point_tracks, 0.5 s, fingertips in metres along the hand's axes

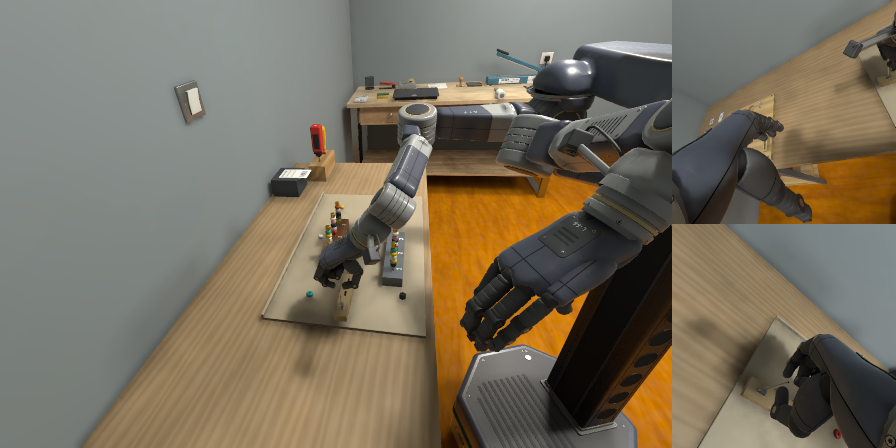R 8 143 723, 9 83 55, -98 -4 22, 5, tips 18 33 106, 18 61 108, 6 43 74, -10 40 66, -22 40 59. L 214 107 380, 8 83 55, 98 -15 8, 96, tips 15 12 123, 21 -106 124, 4 -106 125, -13 -107 122, -28 -104 102. Base. Camera 1402, -8 -83 -55
0: (333.6, 244.5, 0.658)
1: (344.0, 287.6, 0.721)
2: (333.1, 286.7, 0.726)
3 thumb: (0.018, 0.033, 0.106)
4 index: (0.018, 0.061, 0.108)
5 middle: (0.006, 0.043, 0.074)
6 ring: (-0.010, 0.040, 0.066)
7 little: (-0.022, 0.040, 0.059)
10: (544.4, 229.7, 0.315)
11: (562.5, 305.0, 0.385)
12: (470.0, 322.5, 0.375)
13 thumb: (0.015, 0.012, 0.123)
14 index: (0.021, -0.106, 0.124)
15 middle: (0.004, -0.106, 0.125)
16 ring: (-0.013, -0.107, 0.122)
17 little: (-0.028, -0.104, 0.102)
base: (0.000, 0.000, 0.000)

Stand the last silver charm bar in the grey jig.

0: (335.3, 257.4, 0.677)
1: (345.2, 298.4, 0.740)
2: (334.5, 297.4, 0.746)
3 thumb: (0.018, 0.032, 0.106)
10: (544.0, 229.8, 0.315)
11: (562.4, 305.1, 0.385)
12: (469.8, 322.7, 0.375)
